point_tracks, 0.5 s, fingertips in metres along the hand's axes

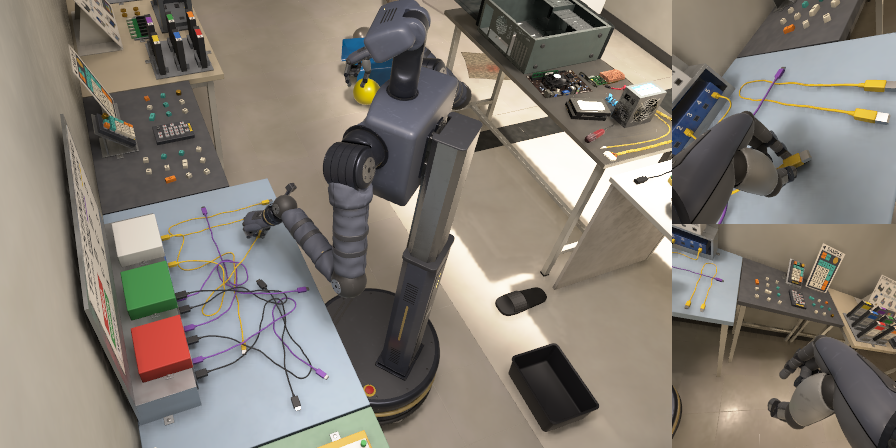R 69 -491 1981, -6 80 59, -100 -8 1, 16, tips 15 25 125, 15 69 126, 7 43 74, -10 40 66, -22 39 60. L -251 33 1844, -3 62 79, 95 26 -16, 0, tips 15 -36 124, 16 -58 127, 7 -43 68, -10 -40 60, -21 -40 55. Base. Camera 1423, 5 -67 -74
0: (357.9, 48.4, 1.910)
1: (360.1, 82.8, 1.981)
2: (349.8, 81.9, 1.981)
3 thumb: (0.015, 0.025, 0.125)
4 index: (0.015, 0.069, 0.126)
5 middle: (0.007, 0.043, 0.074)
6 ring: (-0.010, 0.040, 0.066)
7 little: (-0.022, 0.039, 0.060)
10: (254.8, 209.7, 1.749)
11: (260.6, 234.0, 1.842)
12: (254.8, 232.4, 1.845)
13 thumb: (0.015, -0.036, 0.124)
14 index: (0.016, -0.058, 0.127)
15 middle: (0.007, -0.043, 0.068)
16 ring: (-0.010, -0.040, 0.060)
17 little: (-0.021, -0.040, 0.055)
base: (0.000, 0.000, 0.000)

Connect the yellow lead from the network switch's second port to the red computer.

0: (358.0, 48.4, 1.910)
1: (360.0, 82.8, 1.981)
2: (349.9, 81.9, 1.981)
3 thumb: (0.015, 0.025, 0.124)
7 little: (-0.021, 0.039, 0.059)
10: (254.7, 206.0, 1.738)
11: (260.5, 230.7, 1.830)
12: (254.7, 229.0, 1.834)
13 thumb: (0.019, -0.069, 0.108)
14 index: (0.023, -0.022, 0.108)
15 middle: (0.007, -0.044, 0.063)
16 ring: (-0.010, -0.042, 0.056)
17 little: (-0.021, -0.041, 0.052)
